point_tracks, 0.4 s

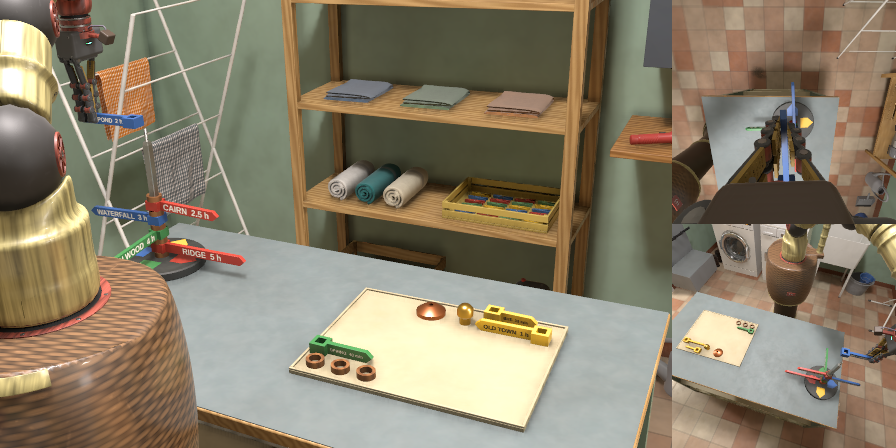R -532 -242 1736, 4 92 39, 41 -37 83, 9. Base. Camera 1619, -4 -92 -39
0: (80.3, 56.1, 1.690)
1: (85.0, 113.2, 1.724)
2: (93.8, 109.9, 1.748)
base: (0.000, 0.000, 0.000)

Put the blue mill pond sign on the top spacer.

0: (90.5, 58.2, 1.718)
1: (96.1, 113.9, 1.756)
2: (102.1, 111.5, 1.773)
